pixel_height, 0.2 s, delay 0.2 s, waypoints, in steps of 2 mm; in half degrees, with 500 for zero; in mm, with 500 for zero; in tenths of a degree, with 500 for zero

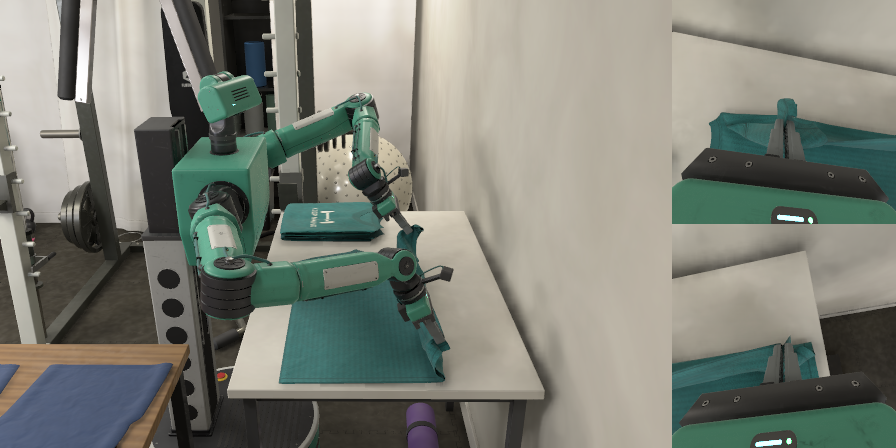R 216 769 1152, 48 87 -1, -2 0 -100, 4. L 193 699 1603, 60 80 0, -2 1 -100, 4. Base. Camera 1657, -1 39 92, 100 2 0

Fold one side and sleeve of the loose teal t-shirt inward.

R429339440500500485496 L394234469500500488496 B500500500
